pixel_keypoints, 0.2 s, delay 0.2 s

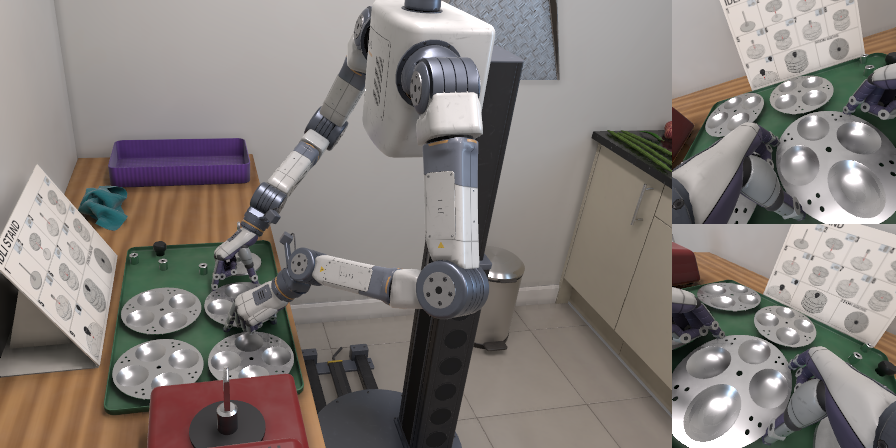R -241 149 1469, 7 99 16, -93 12 -34, 61, tips 11 -5 125, 14 98 126, 6 44 67, -10 40 59, -21 40 54. L -189 216 1351, -18 66 73, 93 -12 35, 61, tips 11 5 125, 13 -98 126, 6 -44 67, -10 -40 59, -21 -40 54. Base. Camera 862, 6 -88 -48

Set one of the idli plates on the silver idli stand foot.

R392501492410572490383579494t504507502i502493502m500500496r500501498l500501498 L414577494425621493395629497t505493502i502506502m500500497r500499498l500499498 B500500500
